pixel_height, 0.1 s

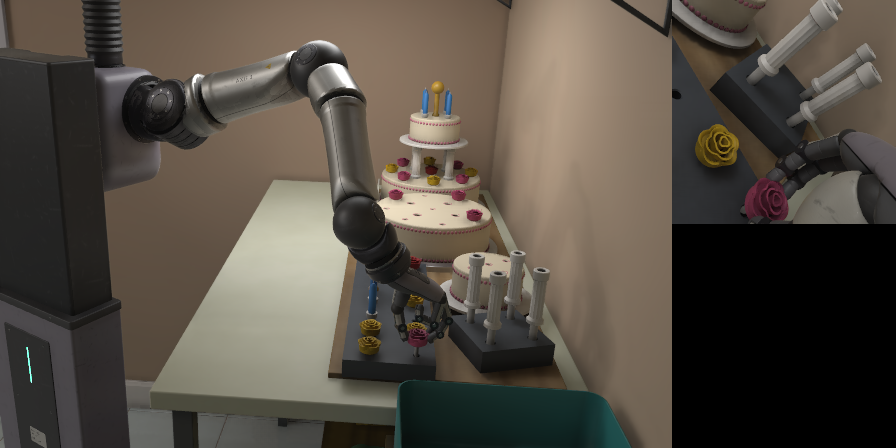R 134 474 904, 0 100 0, 99 0 14, 24, tips 13 22 104, 21 58 105, 5 57 105, -8 34 49. Base. Camera 547, 1 32 95, 100 -3 0

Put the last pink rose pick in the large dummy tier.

R417303107500494500485t502521493i498490497m500489496r500501499 B500500500
